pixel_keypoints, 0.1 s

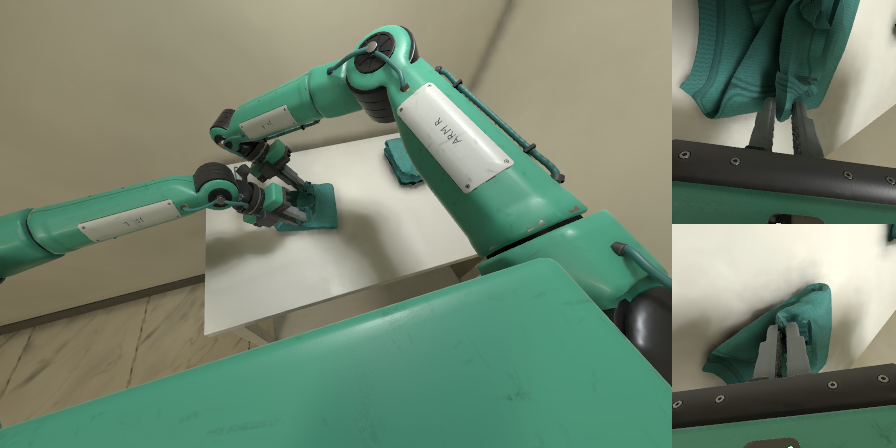R -108 -115 667, 65 49 58, 76 -42 -50, 6. L -97 -14 601, 62 28 73, 77 -42 -49, 17. Camera 531, 0 -57 -82

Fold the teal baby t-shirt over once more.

R425398502456444506465434497 L420467500466485497454497503
